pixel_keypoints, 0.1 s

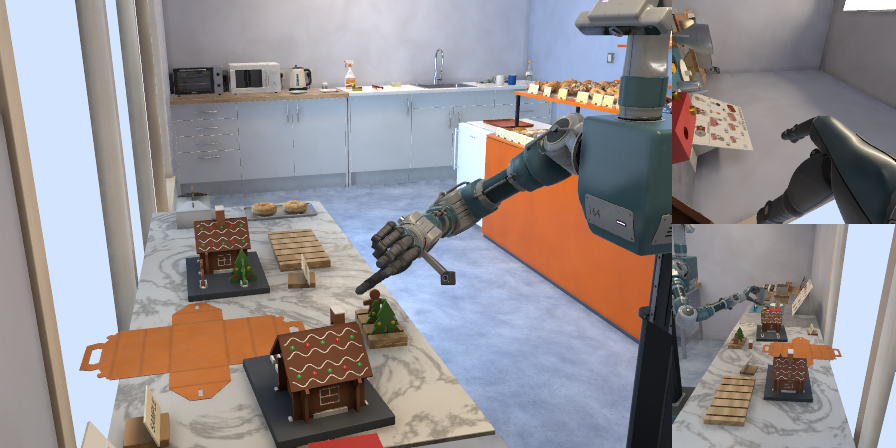R 62 88 1052, -70 51 -49, 30 -41 -86, 94, tips 15 -8 124, 23 99 126, 6 104 125, -10 40 66, -22 39 60. Base. Camera 630, -2 -96 -29

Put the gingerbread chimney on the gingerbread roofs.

R582500498527572493545543510t500514500i501493499m500488500r500500500l500500500
